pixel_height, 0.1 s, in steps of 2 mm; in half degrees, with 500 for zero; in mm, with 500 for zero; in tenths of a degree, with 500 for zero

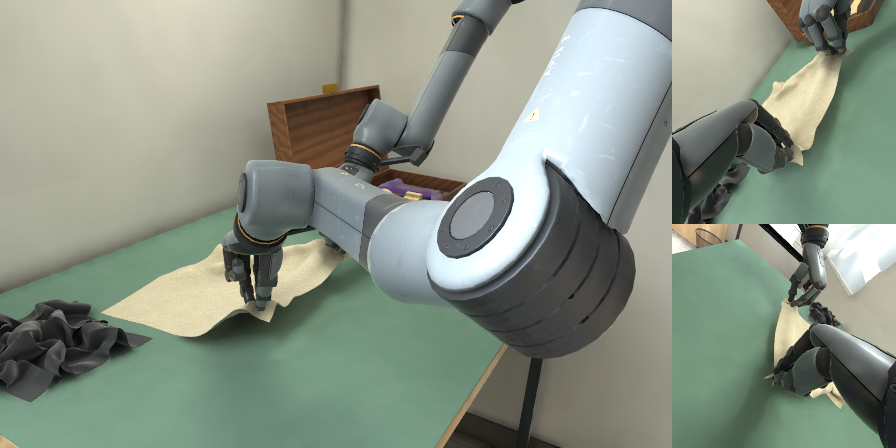R 24 372 918, -2 100 -1, -66 -2 -75, 0, tips 16 39 123, 24 48 124, 6 47 124, -14 43 57. L -93 375 719, -2 100 6, 42 6 -90, 0, tips 18 -39 122, 24 -55 125, 6 -52 123, -14 -43 57. Base. Camera 1224, 1 34 94, 100 -4 0

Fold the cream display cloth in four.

R345240428500507500500t504528487i499486494m500487492r500500500 L260293427500504500500t503475489i499516493m500510494r500500500 B500500500
